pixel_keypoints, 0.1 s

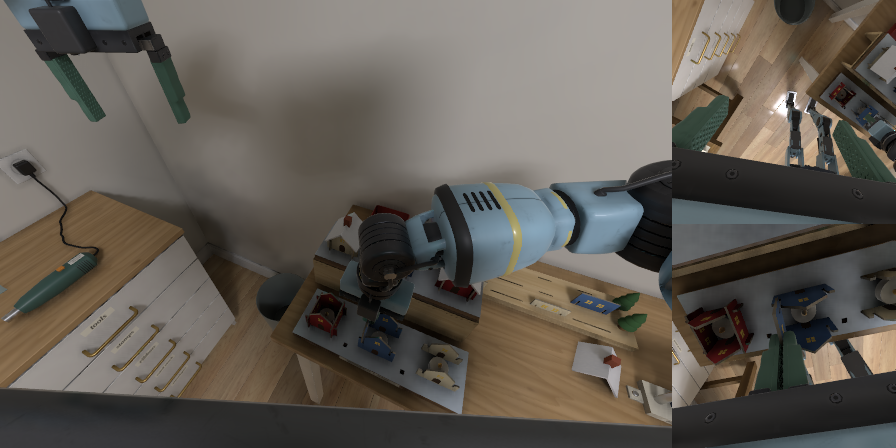R 65 175 511, 0 69 73, 91 31 -29, 2. L -266 -151 356, 0 69 73, 100 3 -3, 110. Base. Camera 1415, 0 -69 -72

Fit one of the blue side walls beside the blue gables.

R540588510530634507537639510 L238156501 B500500500
